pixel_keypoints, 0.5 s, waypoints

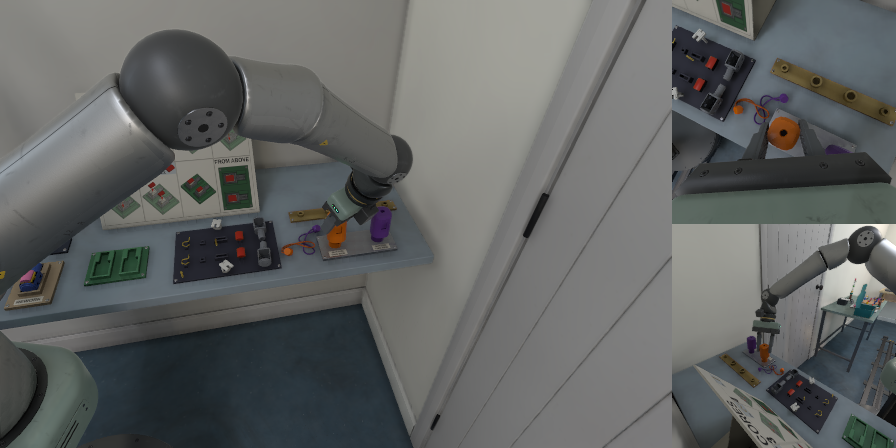R 0 -4 835, -37 44 82, 72 -43 55, 41. Base. Camera 617, 5 -75 -66

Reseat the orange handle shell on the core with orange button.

R525456496495500512503493486 B500500500
